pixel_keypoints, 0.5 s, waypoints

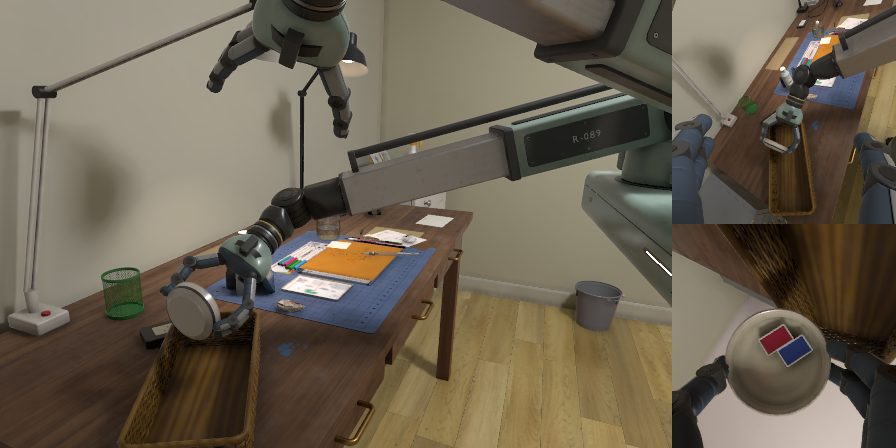R -209 130 707, -53 65 -55, 82 56 -13, 84, tips 0 -56 145, 12 46 147, -12 43 147. L -62 -139 524, -27 37 89, 92 37 13, 126, tips 0 75 145, 12 -74 147, -12 -74 147. Camera 462, 1 -96 -27

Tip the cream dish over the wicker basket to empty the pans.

R426555538352572528387628503t500517500i500485499m500484498 L467195500
